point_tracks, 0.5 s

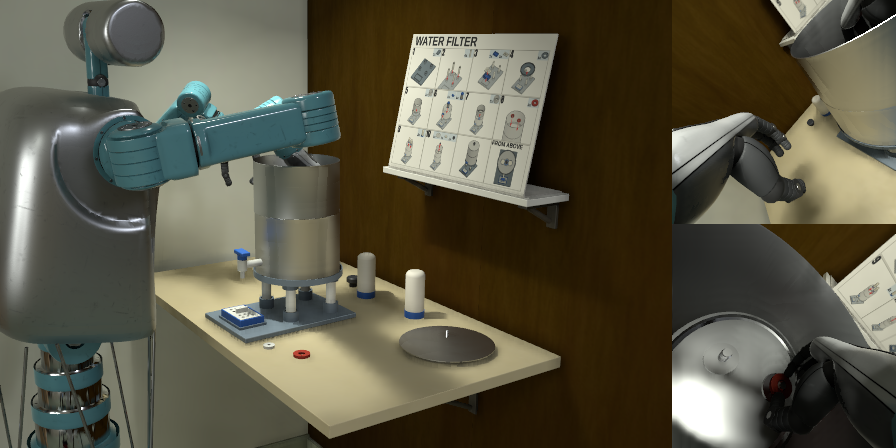R -63 -27 1718, -10 99 10, 92 6 38, 16, tips 17 25 107, 17 68 108, 6 45 64. L -229 -107 1906, -1 97 23, -92 8 -38, 46, tips 15 -17 124, 24 -77 125, 6 -78 126. Base. Camera 618, 1 -97 -23
0: (311.6, 155.7, 1.706)
1: (298.3, 210.2, 1.711)
2: (313.9, 211.3, 1.724)
3: (0.017, 0.025, 0.107)
4: (0.017, 0.068, 0.108)
5: (0.006, 0.045, 0.064)
10: (239.1, 129.2, 1.878)
11: (226.8, 179.8, 1.893)
12: (253.3, 178.1, 1.919)
13: (0.015, -0.017, 0.124)
14: (0.024, -0.077, 0.125)
15: (0.006, -0.078, 0.126)
base: (0.000, 0.000, 0.000)

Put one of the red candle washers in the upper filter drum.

0: (311.7, 160.7, 1.708)
1: (301.6, 215.2, 1.716)
2: (310.8, 215.9, 1.724)
3: (0.018, 0.027, 0.105)
4: (0.018, 0.063, 0.106)
10: (239.1, 129.2, 1.879)
11: (226.8, 179.8, 1.893)
12: (253.2, 178.1, 1.919)
